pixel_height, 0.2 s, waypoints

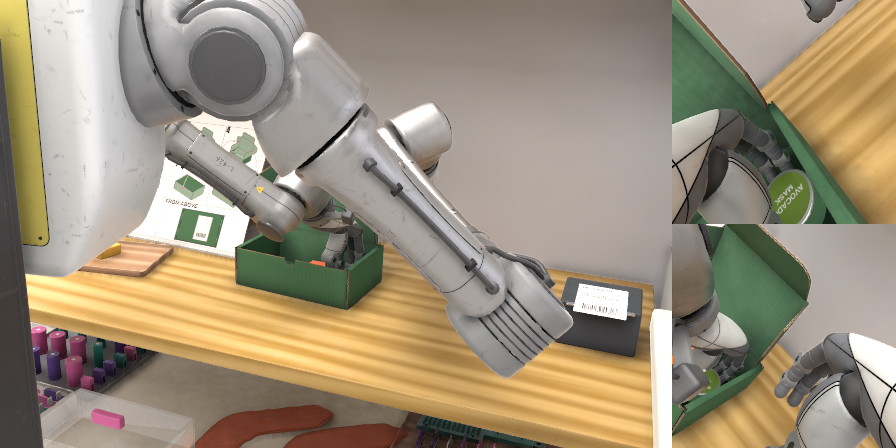R 116 388 1151, 1 99 13, 7 -14 99, 48, tips 13 19 134, 25 83 136, 7 83 135, -12 84 132. L 28 514 1242, 2 100 3, -52 3 -85, 50, tips 12 -12 134, 26 -78 136, 7 -79 135, -12 -71 131. Base. Camera 540, 1 31 95, 100 -3 0

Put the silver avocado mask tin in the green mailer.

R398229152500500500501t500500500i500500500m500500501r500500500 L341277025500500500485t501478497i498514496m500506498r500499500 B500500500
